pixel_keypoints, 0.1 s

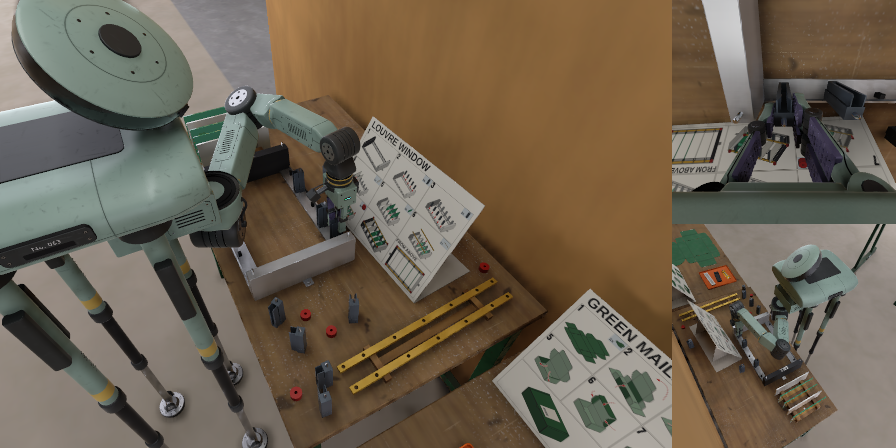R 8 -4 1080, -1 69 72, -46 -64 61, 21. Base. Camera 871, 0 -69 -72

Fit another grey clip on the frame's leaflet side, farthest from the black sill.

R502448503503502509500494497 B500500500
